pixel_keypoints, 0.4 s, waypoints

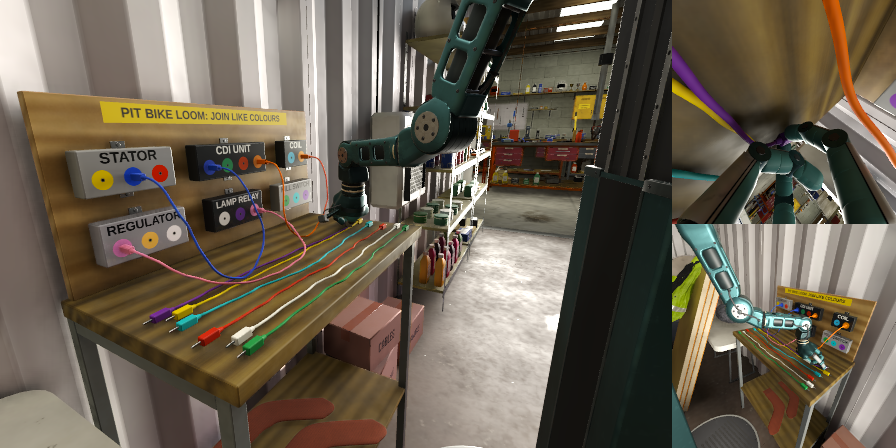R 28 -3 985, -10 45 89, -11 -89 44, 21, tips 0 30 107, 9 5 149, -14 8 152. Base. Camera 267, -2 -96 -27

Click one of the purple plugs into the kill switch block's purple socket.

R518454495510492498509481491t500500499i484491489m516491491 B500500500
